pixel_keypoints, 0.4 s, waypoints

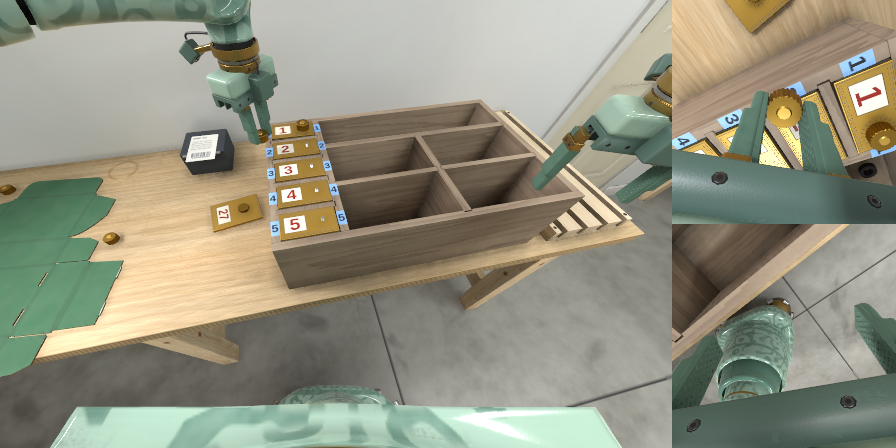R 373 -56 361, -1 58 81, 98 18 -11, 110. L -152 -182 480, 0 59 81, 47 -71 52, 27. Base. Head 0 54. Camera 499, 0 -58 -81

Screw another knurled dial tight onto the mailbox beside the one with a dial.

R838327499699432499793453499 L452238489463340480461349506 B500500500 E498500
